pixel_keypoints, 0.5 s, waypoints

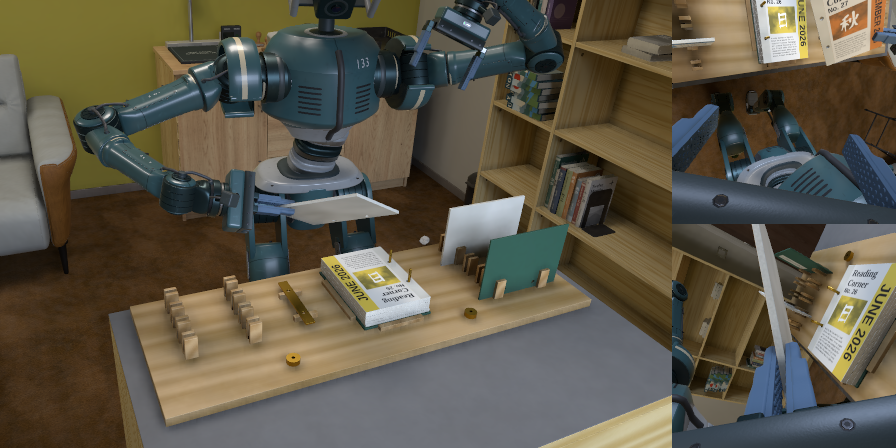R -94 -32 1219, 92 11 37, -3 98 -22, 5. L 217 -317 1321, -41 89 22, -89 -34 -29, 110. Base. Camera 1609, 6 -88 -48

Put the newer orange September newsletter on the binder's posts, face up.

R422487574482494542481508550 L628192500 B500500500
